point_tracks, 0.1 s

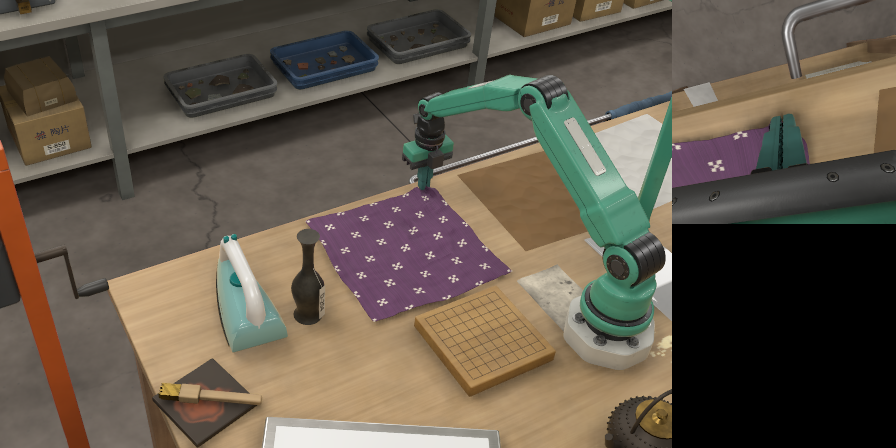R 212 -98 2046, -2 75 66, 89 -28 35, 2. Camera 1290, 2 -75 -66
0: (427.9, 141.8, 1.966)
1: (419.2, 183.5, 2.042)
2: (427.0, 181.1, 2.049)

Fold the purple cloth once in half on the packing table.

0: (423.5, 130.9, 1.922)
1: (414.9, 173.9, 1.998)
2: (422.6, 171.6, 2.005)
